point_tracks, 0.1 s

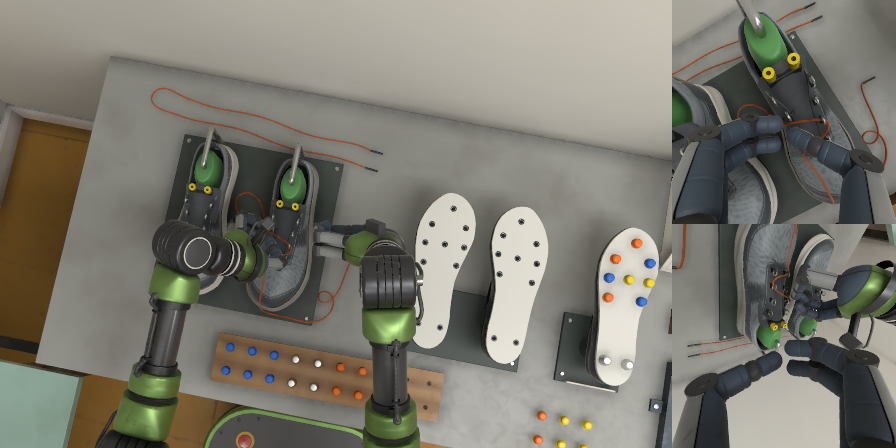R -14 10 1252, -63 -26 73, -77 18 -61, 2, tips 0 -10 129, 12 9 131, -12 9 131. L -125 17 1353, 25 -30 92, 71 70 4, 4, tips 0 11 130, 12 -10 130, -12 -10 130. Base. Camera 1452, -1 -13 -99
0: (374.9, 249.2, 1.164)
1: (331.7, 227.6, 1.259)
2: (321.1, 230.0, 1.245)
3: (0.000, -0.010, 0.129)
4: (0.012, 0.009, 0.131)
5: (-0.012, 0.009, 0.131)
10: (240.9, 255.5, 1.243)
11: (269.9, 237.3, 1.354)
12: (260.5, 228.0, 1.353)
13: (0.000, 0.011, 0.130)
14: (0.012, -0.010, 0.130)
15: (-0.012, -0.010, 0.130)
base: (0.000, 0.000, 0.000)

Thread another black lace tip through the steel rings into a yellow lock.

0: (374.9, 249.4, 1.164)
1: (331.5, 227.6, 1.258)
2: (321.2, 230.1, 1.245)
4: (0.012, 0.008, 0.130)
5: (-0.012, 0.009, 0.130)
10: (237.4, 244.7, 1.250)
11: (267.5, 235.4, 1.363)
12: (258.7, 225.8, 1.364)
15: (-0.012, -0.009, 0.131)
